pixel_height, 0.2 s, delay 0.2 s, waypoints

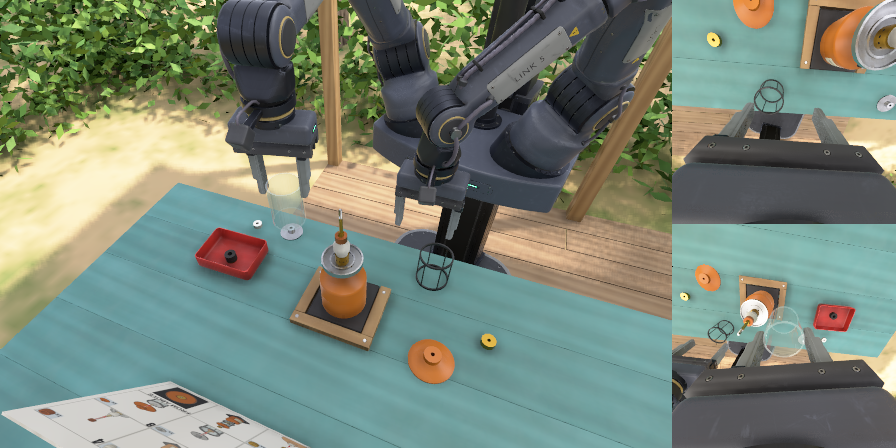R -95 387 459, 0 100 0, -98 0 17, 55. L 144 524 500, 0 100 0, -92 0 40, 84. Base. Camera 710, -3 72 70, 100 4 0

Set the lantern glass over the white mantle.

R331166359500524500496 L437244112500500500500 B500499500
